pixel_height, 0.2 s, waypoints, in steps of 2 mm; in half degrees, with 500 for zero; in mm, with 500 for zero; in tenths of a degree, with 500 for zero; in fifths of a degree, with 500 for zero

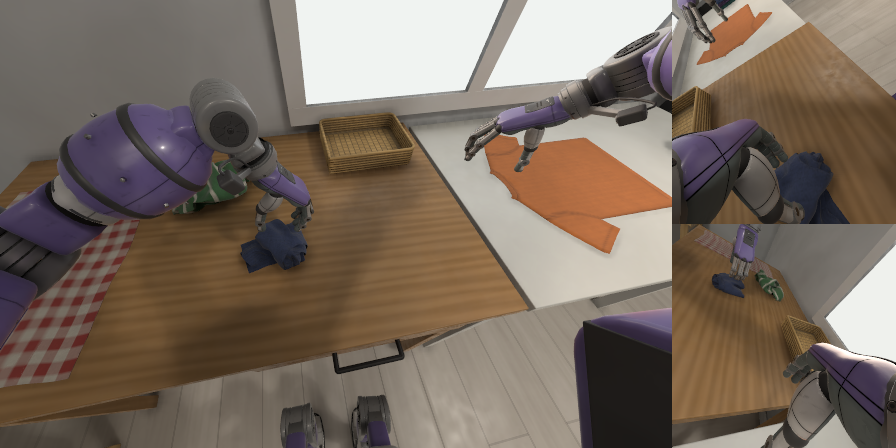R 360 327 417, 0 100 0, -91 0 42, 90, tips 15 -6 124, 21 100 125, 4 99 125, -12 100 121. L -111 365 263, -35 93 -13, -87 -38 -32, 56, tips 15 -11 124, 21 -82 125, 4 -82 126, -13 -82 122. Base. Head -6 54. Camera 1259, 0 81 59, 100 0 0

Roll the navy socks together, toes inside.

R493159466500500500501t500500500i500501500m500500500r500500500 L292235425500500500501t499500500m500500500r501501500 B500500500 E500500
